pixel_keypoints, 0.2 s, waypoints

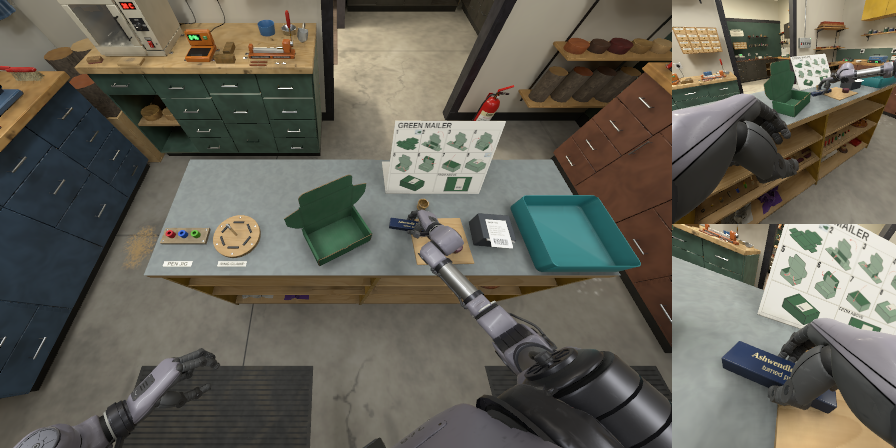R 304 5 915, -26 28 93, 19 -93 33, 37, tips 15 19 124, 23 72 125, 5 71 125, -11 40 60, -27 38 55. L -300 358 528, 60 34 73, -22 94 -25, 32, tips 15 -23 124, 23 -70 125, 5 -70 125, -11 -40 66, -27 -37 59. Base. Camera 838, 0 -46 -89

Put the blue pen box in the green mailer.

R594483481573505486574490481t501511498i500495499m500494499r500501497l500501498 L312739500368746498378705502t500500500i500501500m500500500r500500500l500500499
